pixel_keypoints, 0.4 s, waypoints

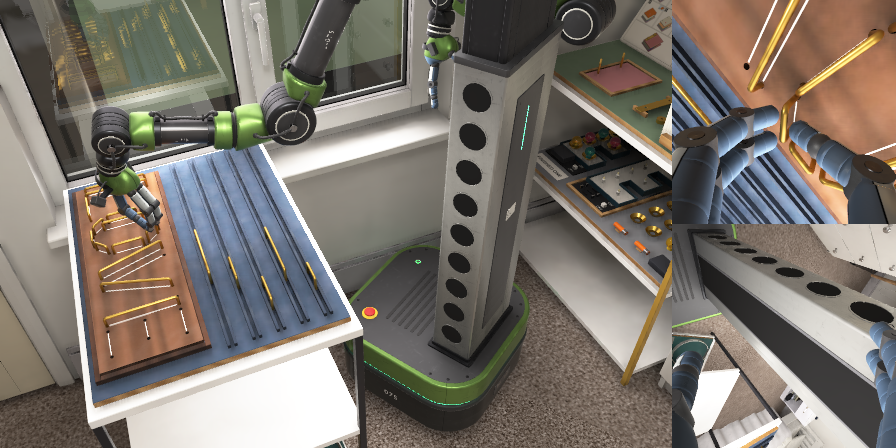R 308 -336 1621, 38 93 0, 69 -28 -67, 126, tips 0 -75 146, 12 74 147, -12 74 147. L -408 -3 1385, 37 77 53, -84 3 55, 8, tips 0 13 145, 12 -13 146, -12 -12 147. Base. Camera 1754, -5 -75 -67

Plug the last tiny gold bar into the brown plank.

R602235500597318500644283500 L281427498305494500316494497t500502500i500499500m500498500 B500500500
